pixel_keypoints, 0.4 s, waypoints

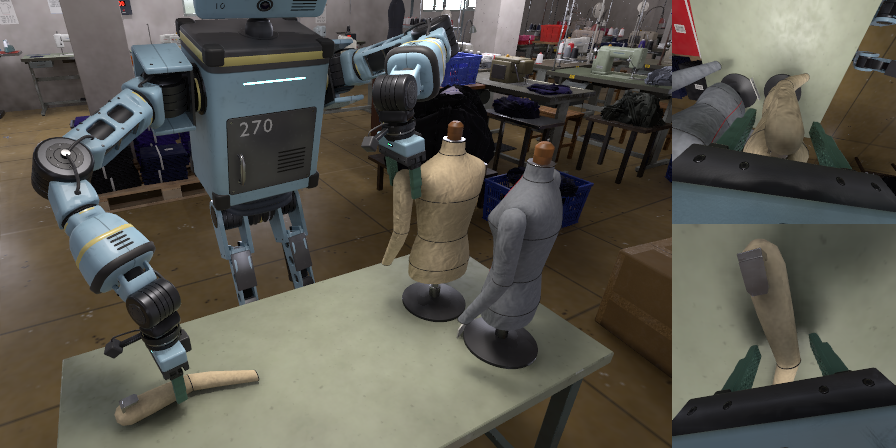R -332 328 870, 0 88 47, -62 -37 69, 68. L 153 -84 944, 18 84 52, -44 -41 80, 75. Base. Camera 733, 0 -88 -47

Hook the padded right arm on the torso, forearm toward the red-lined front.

R329683512346763520335733502 L562366500 B500500500
